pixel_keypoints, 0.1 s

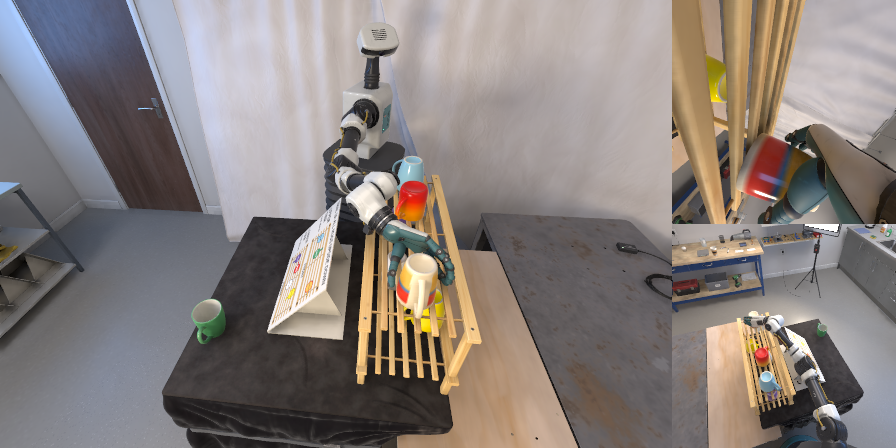R 180 124 664, 4 90 -44, 100 -4 2, 96, tips 15 -13 122, 21 107 123, 4 107 125, -13 108 120, -28 105 102. Base. Camera 856, -2 -78 -63

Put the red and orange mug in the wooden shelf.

R574504495555580494609577495t500500500i500500500m500501500r500500500l500501500 B500500500
